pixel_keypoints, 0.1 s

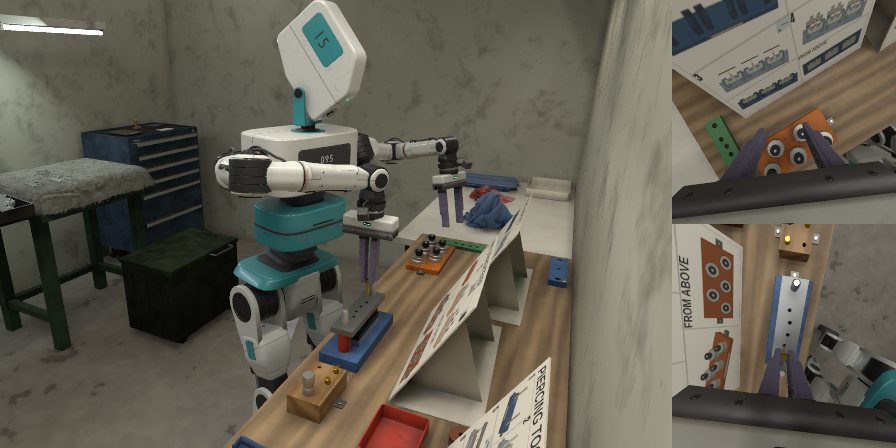R 81 135 1209, -2 94 33, -90 -16 40, 11. L 402 -8 1650, 12 98 16, -76 19 -62, 68. Base. Camera 687, 2 -94 -33

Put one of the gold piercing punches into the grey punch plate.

R533512500535579501527577498 L619439531616493532627484535 B500500500
